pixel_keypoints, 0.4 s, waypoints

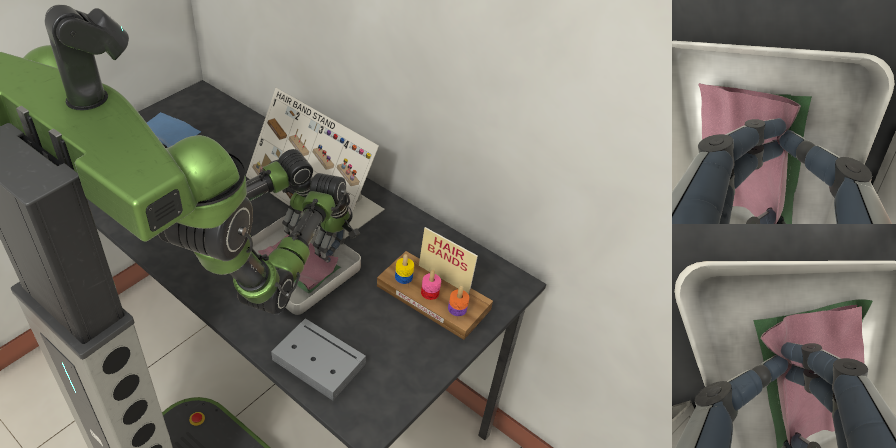R -25 86 1938, -23 85 47, -66 22 -72, 0, tips 0 -5 142, 12 6 145, -12 6 144. L -112 27 2001, -23 85 47, 66 -22 72, 0, tips 0 5 142, 12 -7 145, -12 -7 144. Base. Camera 2214, 0 -73 -69

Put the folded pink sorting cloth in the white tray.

R502489503493543502489546502t500511495i500490496m500490496 L470458502463511502458514502t500489495i500510496m500509496 B500500500
